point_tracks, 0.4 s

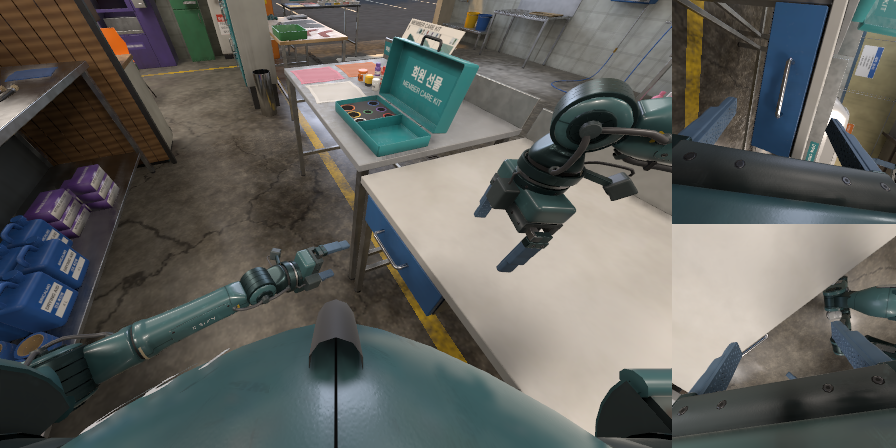R 276 21 409, 0 66 75, -9 75 -66, 110. L 0 95 615, 78 -16 61, 33 -72 -62, 110. Base. Head 0 48. Camera 1313, 0 -67 -74
0: (536.7, 180.3, 0.320)
1: (480.3, 208.9, 0.452)
2: (507.3, 267.4, 0.366)
10: (294.8, 272.6, 0.542)
11: (343.7, 242.9, 0.575)
12: (327.4, 273.7, 0.655)
base: (0.000, 0.000, 0.000)
head: (0.000, 0.837)

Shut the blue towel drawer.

done
